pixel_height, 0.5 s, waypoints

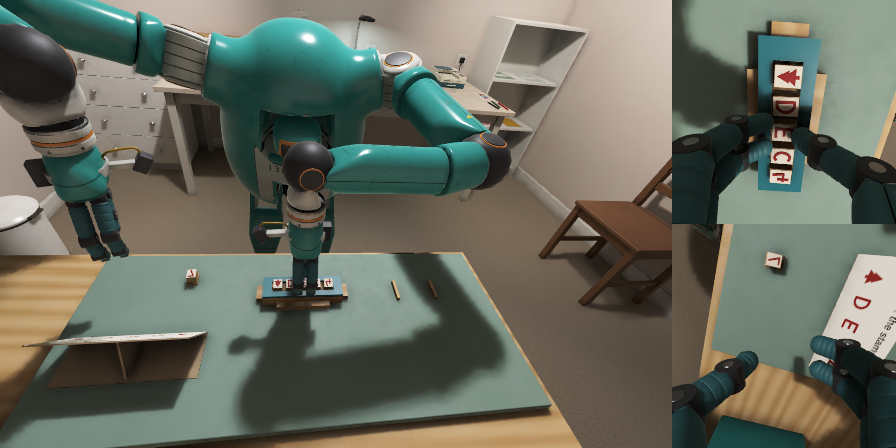R -302 338 339, 0 100 0, 47 0 -88, 42, tips 0 -30 146, 12 30 146, -12 29 147. L -14 444 373, 1 100 -1, -13 1 99, 14, tips 0 15 143, 12 -17 145, -12 -17 145. Base. Camera 504, 7 63 77, 99 -11 0

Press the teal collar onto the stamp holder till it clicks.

R111236167500500500501t500500500i500500500m500500500 L302284042500502500514t500509503i500495501m500495501 B500500500
